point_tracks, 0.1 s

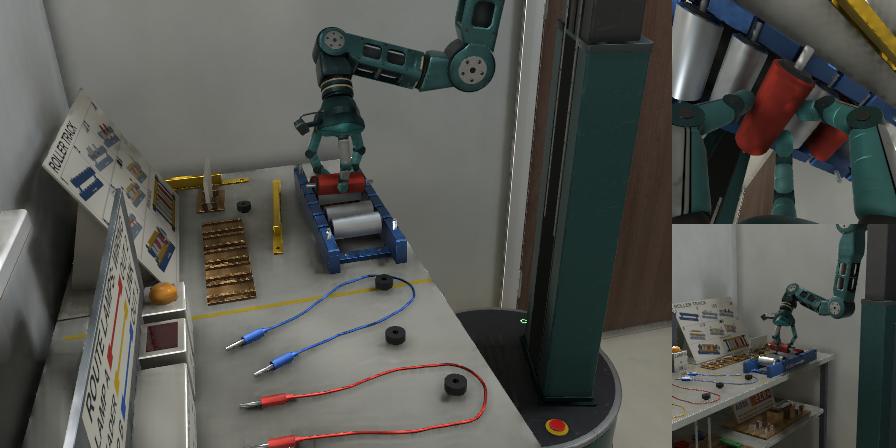R 4 -92 1280, -1 90 44, -21 -43 88, 38, tips 0 -39 153, 19 11 148, -19 11 148. Base. Camera 603, -5 -89 -46
0: (337.8, 116.1, 1.227)
1: (340.5, 181.5, 1.254)
2: (334.1, 170.6, 1.305)
3: (0.000, -0.039, 0.153)
4: (0.019, 0.011, 0.148)
5: (-0.019, 0.011, 0.148)
base: (0.000, 0.000, 0.000)

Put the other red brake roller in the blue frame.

0: (337.3, 125.3, 1.237)
1: (342.4, 187.9, 1.274)
2: (337.7, 179.2, 1.312)
3: (0.000, -0.017, 0.146)
4: (0.010, 0.006, 0.143)
5: (-0.009, 0.005, 0.143)
